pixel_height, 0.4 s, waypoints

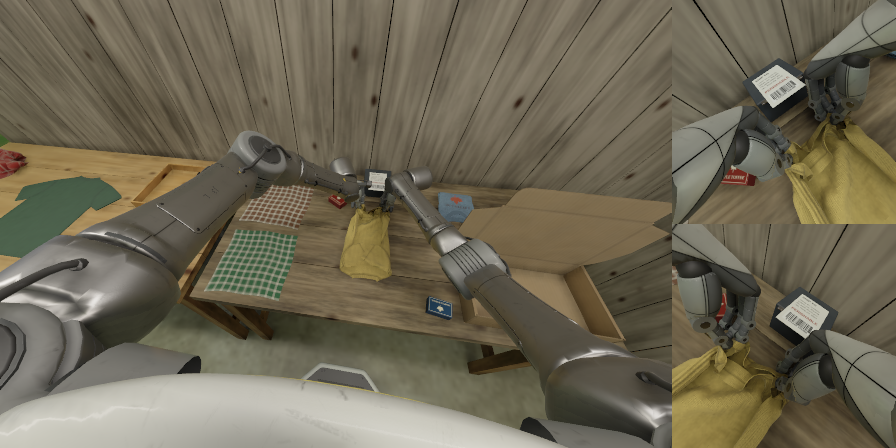R 202 694 620, -18 96 -21, -5 21 98, 0, tips 19 52 131, 28 62 136, 5 58 134, -12 53 131. L 94 685 629, 11 96 -26, -32 -21 -93, 0, tips 19 -52 131, 26 -64 137, 6 -57 135, -11 -54 132. Base. Head 9 52. Camera 733, 0 79 62, 100 0 0

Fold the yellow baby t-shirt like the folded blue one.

R383208036502500502500t503527484i493476489m500490495r500500500 L360205040501500497500t500491496i497515495m500503498r500499500 B500500500
